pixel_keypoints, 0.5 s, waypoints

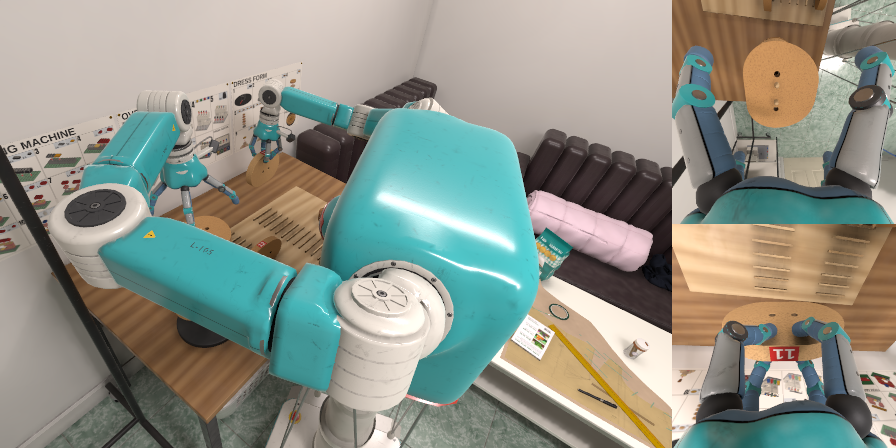R -237 -224 1182, -23 75 62, -93 1 -37, 27, tips 0 -19 121, 21 0 122, 0 21 122, -21 0 122. L -299 -33 753, -3 75 66, 96 -16 22, 126, tips 0 85 115, 85 0 116, 0 -85 115, -85 0 115. Base. Camera 917, 13 -75 -65

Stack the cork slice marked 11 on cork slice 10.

R441304363426362353418358341t500530478i457501462m501457462r542501462 L337383490393423517335483486i500500500m500500501r500500500 B500500500
